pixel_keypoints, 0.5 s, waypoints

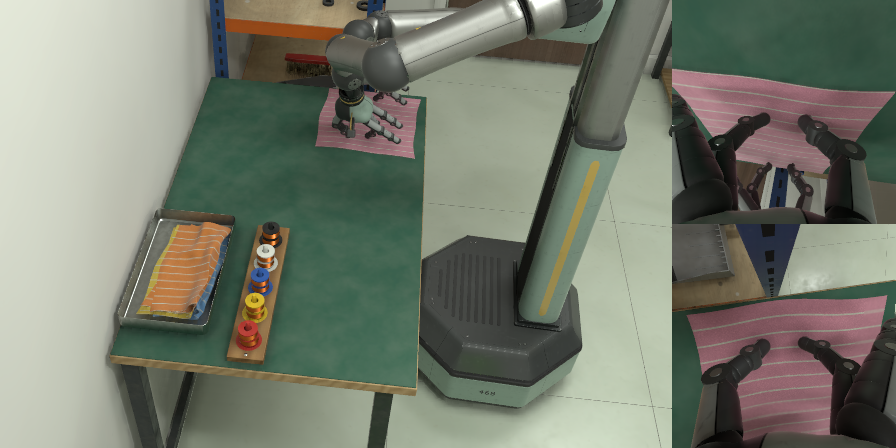R 81 -341 2124, 12 49 86, 98 7 -17, 32, tips 0 -25 145, 23 103 129, 0 24 146, -23 102 129. L 56 -229 2011, 12 49 87, -98 -7 17, 32, tips 0 26 145, 23 -103 129, 0 -24 146, -23 -102 129. Base. Camera 1294, 4 -70 -71

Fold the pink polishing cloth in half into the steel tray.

R525269503519313503541314503t500500500i500500500m500501500r500500501 L516325503509367503532368503t500501500i500501501m500500500r500501500 B500500500
